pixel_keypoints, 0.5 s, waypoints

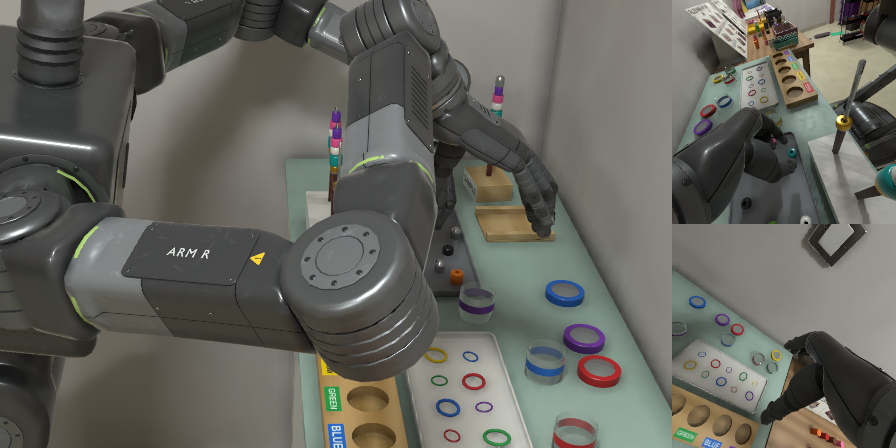R 143 -9 1123, -4 88 48, 100 0 8, 96, tips 15 -12 123, 21 106 124, 4 106 125, -13 107 122, -28 104 102. L 76 15 1553, -41 83 38, -16 -48 86, 14, tips 15 -26 125, 15 -67 125, 7 -44 74, -10 -40 66, -21 -39 59. Base. Camera 1584, 4 -87 -48

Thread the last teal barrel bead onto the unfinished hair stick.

R653320500 L587447504548544505554565503t500500500i500500500m500500500l500500500 B500500500
